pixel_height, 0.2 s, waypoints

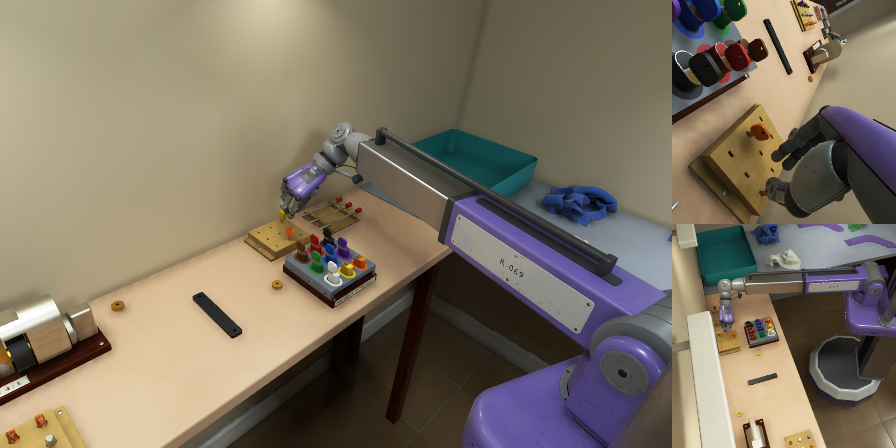R -62 598 991, -31 92 26, -64 0 -77, 16, tips 15 32 122, 24 63 123, 7 63 123, -9 31 77, -18 32 68. Base. Camera 684, 4 54 84, 100 -8 0

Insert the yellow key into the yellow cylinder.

R283206078502501501499t500500500i500500500m500501500r500500500l500500501 B500500500
